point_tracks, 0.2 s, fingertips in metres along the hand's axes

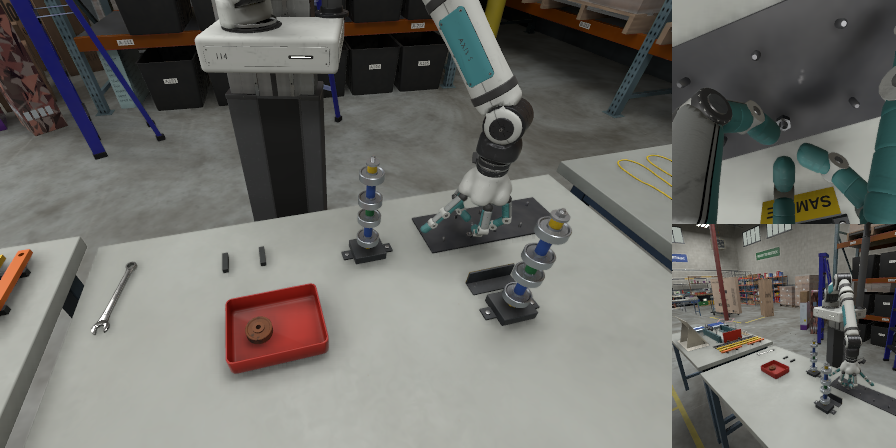R 310 3 791, 1 74 67, 50 58 -65, 21, tips 0 -19 132, 112 -36 130, 11 15 132, -11 15 132, -111 -36 131. Base. Camera 575, -1 -74 -67
0: (486.4, 180.7, 0.711)
1: (464.9, 219.0, 0.805)
2: (478.7, 229.6, 0.778)
3 thumb: (0.000, -0.019, 0.132)
4 index: (0.112, -0.036, 0.130)
5 middle: (0.011, 0.015, 0.132)
6 ring: (-0.011, 0.015, 0.132)
7 little: (-0.111, -0.036, 0.131)
base: (0.000, 0.000, 0.000)

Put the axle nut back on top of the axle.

0: (485.0, 184.6, 0.717)
1: (463.9, 222.2, 0.811)
2: (477.5, 232.8, 0.785)
3 thumb: (0.000, -0.019, 0.133)
4 index: (0.113, -0.037, 0.129)
6 ring: (-0.011, 0.015, 0.133)
7 little: (-0.113, -0.037, 0.129)
